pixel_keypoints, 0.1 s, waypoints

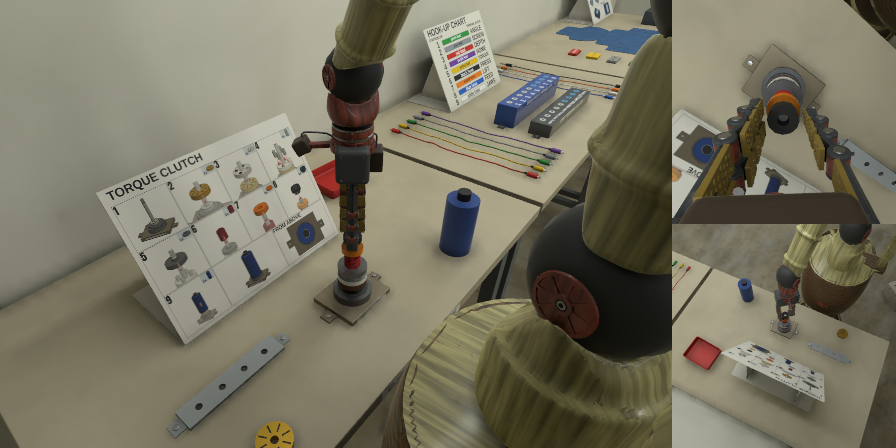R 29 12 770, 2 80 60, -4 60 -80, 42. Base. Camera 638, -2 -80 -60

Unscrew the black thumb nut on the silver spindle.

R515421499518496496512523503 B501500500
